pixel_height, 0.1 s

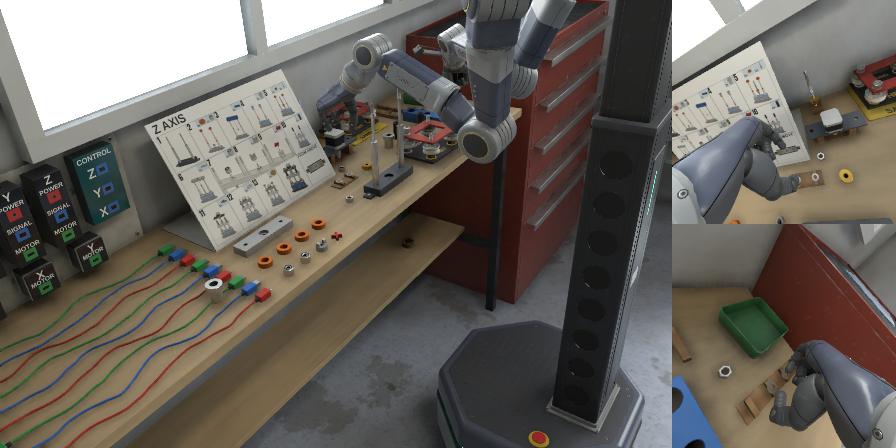R 303 652 1806, 0 100 0, 24 0 97, 17, tips 17 24 106, 17 70 107, 7 43 74, -10 40 66, -22 39 59. L -35 551 1374, 7 98 16, 92 0 -39, 27, tips 15 -18 124, 15 -76 125, 6 -43 74, -10 -41 65, -22 -40 59. Base. Camera 698, -4 51 86, 100 8 0

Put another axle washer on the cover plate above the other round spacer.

R449096045500500500501t500500500m500500500r500500500l500500499 L339142126500515500499t500500500i500500500m500500500r500501501l500501501 B500500500
